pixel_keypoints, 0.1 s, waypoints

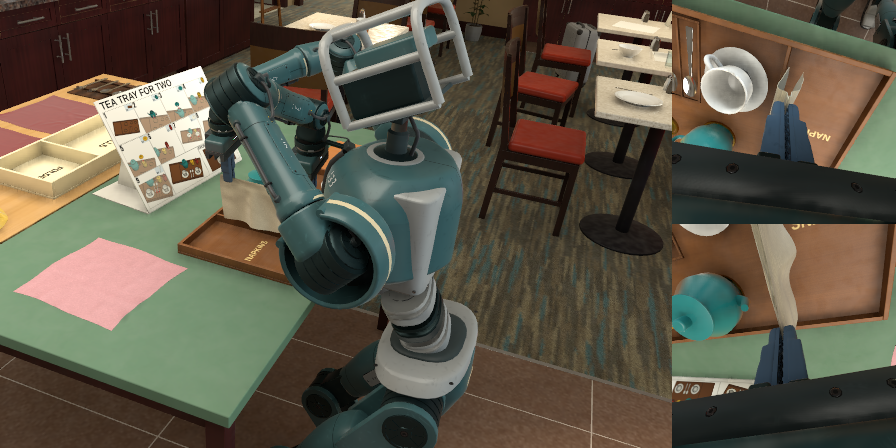R -254 -115 1492, -2 80 60, -33 57 -76, 2. L -59 -65 1439, -3 80 60, -33 56 -76, 2. Base. Camera 810, 8 -87 -49

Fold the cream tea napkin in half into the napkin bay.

R390365504394429502392433505 L474394504473464506475458502 B500500500
